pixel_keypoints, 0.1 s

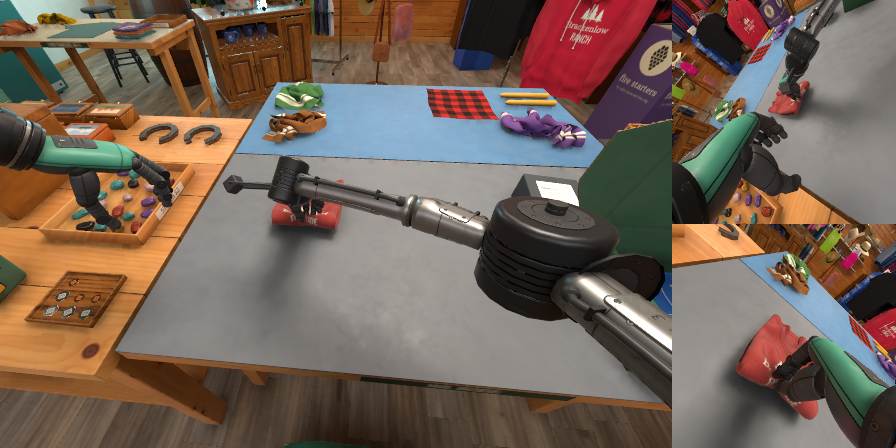R -81 -24 656, 1 63 77, 4 -77 63, 0, tips 14 37 126, 24 50 126, 5 52 125, -13 47 121, -28 49 109. L -308 -22 440, 1 68 73, -72 52 -47, 60, tips 15 -9 124, 21 -84 125, 4 -85 125, -13 -85 121, -28 -87 109. Base. Head 6 40. Camera 505, -1 -68 -73

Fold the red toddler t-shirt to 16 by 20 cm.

R458410477464478479465468480t504532486i495484493m500493497r500500500l500501500 L254375501274498498330458503t500500500i500500500m500500500r500500500l500501500 B500500500
